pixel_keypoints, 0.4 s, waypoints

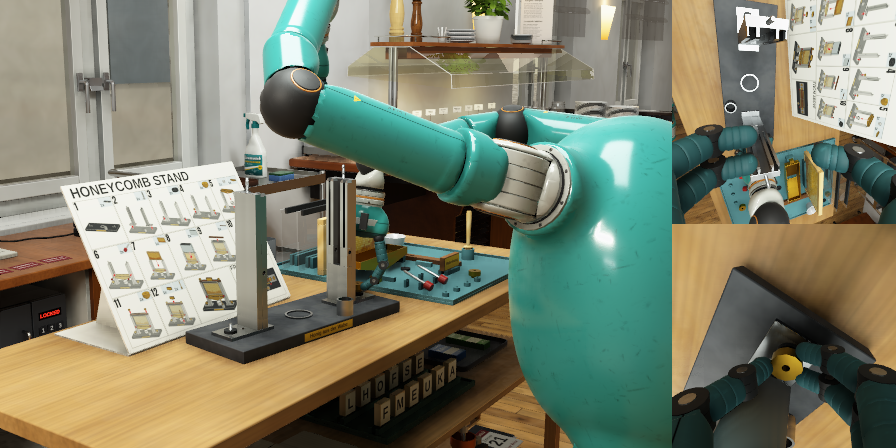R 40 110 1656, -14 99 3, 98 14 -12, 17, tips 0 -18 144, 12 18 146, -12 16 146. L -71 -169 1464, -19 88 43, -69 -43 58, 38, tips 0 28 129, 12 -27 131, -12 -27 131. Base. Camera 480, 0 -98 -19

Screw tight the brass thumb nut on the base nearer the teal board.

R530491501517582505524584496t500504499i500497499m500497499 L470246500447341499468358501t500500500i500500500m500500500 B500500500
